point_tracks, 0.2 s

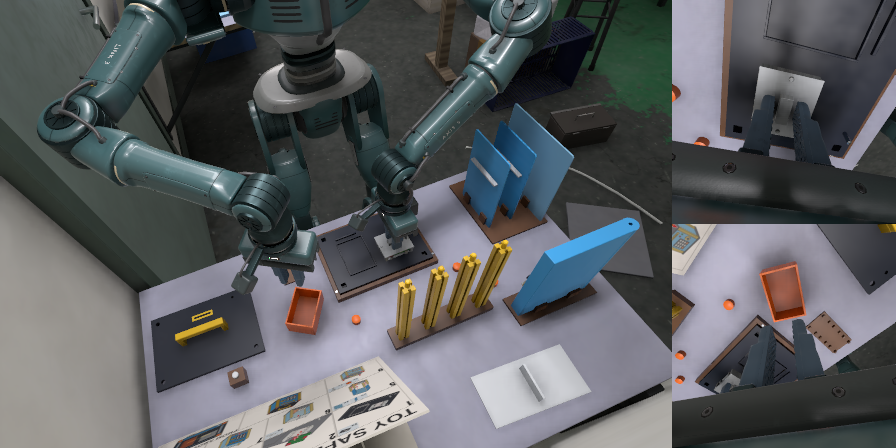R -76 92 688, 10 58 81, -97 -11 20, 18. L 122 31 845, 11 58 81, -36 -73 58, 20. Base. Camera 768, -10 -58 -81
0: (275.5, 238.5, 0.590)
1: (301.5, 277.7, 0.684)
2: (280.6, 274.8, 0.692)
10: (392.8, 202.7, 0.748)
11: (388.5, 230.7, 0.856)
12: (396.7, 244.8, 0.833)
base: (0.000, 0.000, 0.000)

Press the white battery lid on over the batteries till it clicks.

0: (275.5, 238.6, 0.591)
1: (301.5, 277.8, 0.684)
2: (280.6, 274.8, 0.692)
10: (392.6, 202.8, 0.748)
11: (388.0, 230.0, 0.857)
12: (397.2, 245.6, 0.832)
